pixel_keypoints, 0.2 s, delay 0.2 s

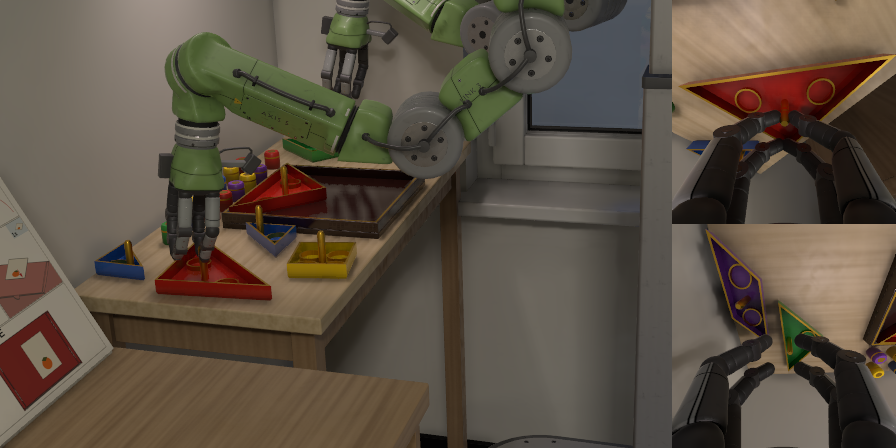R 13 -244 2079, -10 91 40, -35 34 -87, 24, tips 19 -20 146, 18 20 146, -18 19 146, -18 -19 146. L -201 35 1538, -10 95 29, 34 31 -89, 6, tips 18 11 147, 18 -11 146, -18 -6 146, -18 5 146. Base. Camera 1340, -6 -94 -34

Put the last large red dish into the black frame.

R513209500511298501502308499t500500500i500501500m500500500r500500500 L358366493353497495351490492t500487494i500518492m500515492r500484492 B500500500
